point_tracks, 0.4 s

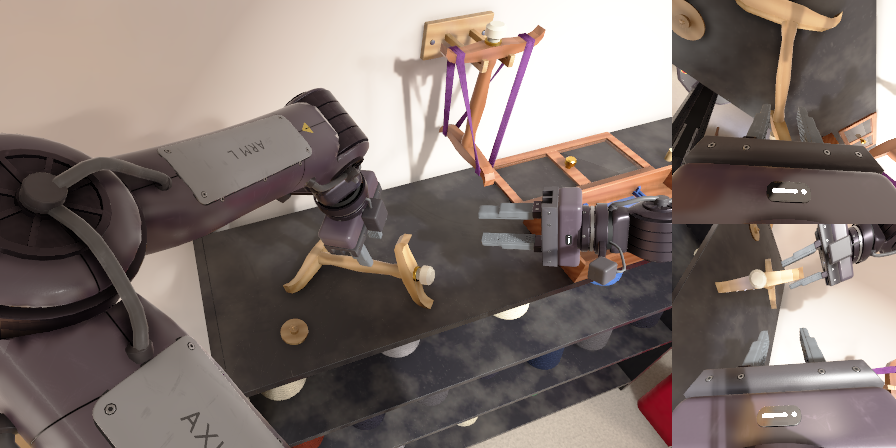R 230 3 667, -89 -2 46, -29 -75 -59, 44. L 51 33 679, 32 52 79, 33 -84 43, 38. Base. Camera 1661, -2 -67 -74
0: (579.0, 227.2, 0.612)
1: (489.8, 240.5, 0.686)
2: (486.1, 208.7, 0.648)
10: (345.1, 200.7, 0.584)
11: (374.0, 228.6, 0.691)
12: (362.8, 261.5, 0.666)
base: (0.000, 0.000, 0.000)

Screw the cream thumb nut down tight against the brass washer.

0: (579.1, 227.2, 0.612)
1: (489.9, 240.4, 0.687)
2: (486.2, 208.6, 0.649)
10: (344.2, 174.0, 0.549)
11: (376.4, 203.9, 0.659)
12: (361.5, 246.3, 0.628)
